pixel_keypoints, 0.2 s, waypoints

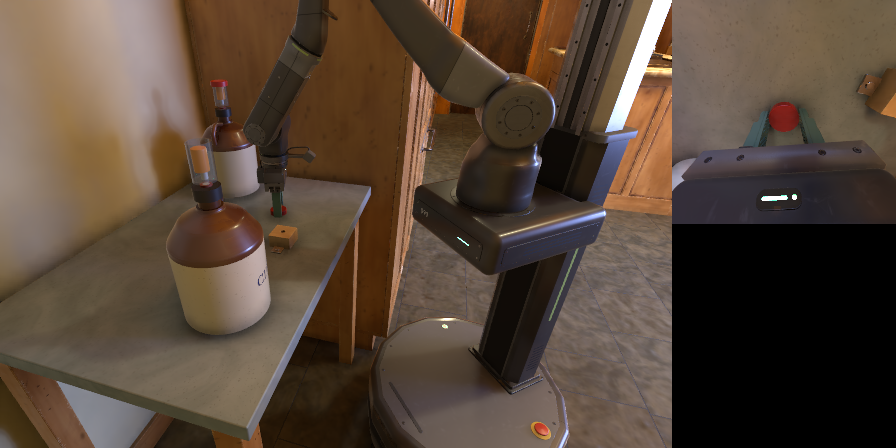R -152 -42 968, -1 87 50, 6 50 -87, 42. Camera 460, 0 -87 -50

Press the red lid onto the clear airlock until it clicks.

R437396483442456480440468489
